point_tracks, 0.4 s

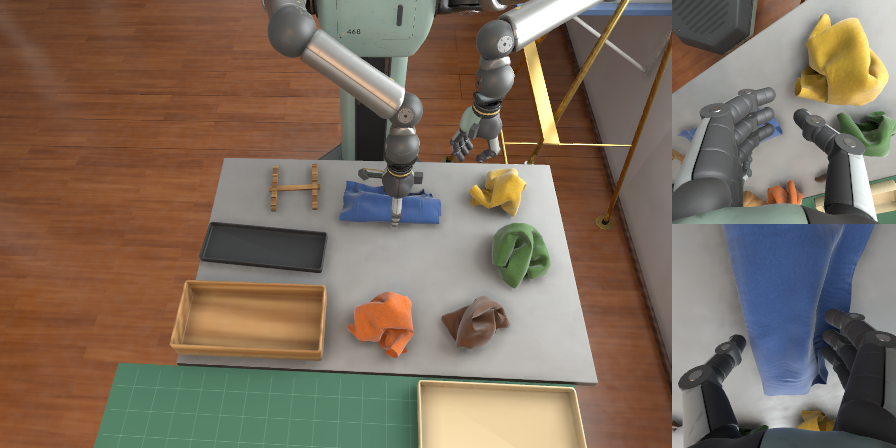R 153 -52 1287, 3 51 86, 6 -86 51, 86, tips 0 -53 145, 23 51 147, 0 51 147, -23 51 147. L 337 -174 1223, 4 54 84, 80 48 -35, 21, tips 0 20 145, 23 -18 147, 0 -18 146, -23 -18 147. Base. Camera 1870, -4 -54 -84
0: (397.5, 175.4, 1.184)
1: (394.0, 220.5, 1.259)
2: (394.2, 186.3, 1.314)
3: (0.000, -0.053, 0.145)
4: (0.023, 0.051, 0.147)
5: (0.000, 0.051, 0.147)
6: (-0.023, 0.051, 0.147)
10: (482.0, 117.4, 1.123)
11: (479.3, 156.1, 1.216)
12: (464.5, 149.0, 1.230)
13: (0.000, 0.020, 0.145)
14: (0.023, -0.018, 0.147)
15: (0.000, -0.018, 0.146)
16: (-0.023, -0.018, 0.147)
base: (0.000, 0.000, 0.000)

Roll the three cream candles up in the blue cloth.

0: (397.1, 178.6, 1.195)
1: (393.7, 223.4, 1.270)
2: (393.8, 188.8, 1.325)
15: (0.000, -0.019, 0.146)
